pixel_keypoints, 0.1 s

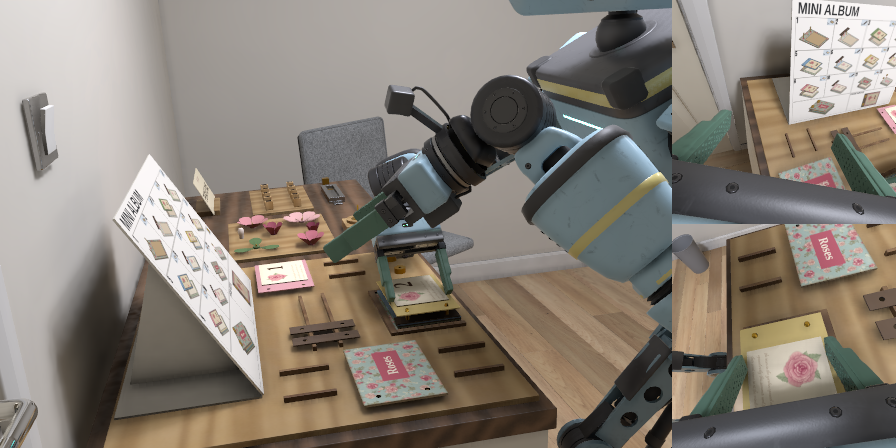R 135 106 1096, 17 88 -45, -98 12 -14, 85. L 19 7 741, -74 54 40, 28 -29 91, 110. Base. Camera 482, -7 -95 -29

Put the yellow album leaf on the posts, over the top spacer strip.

R566502501610593500552604501 L604416500 B500500500
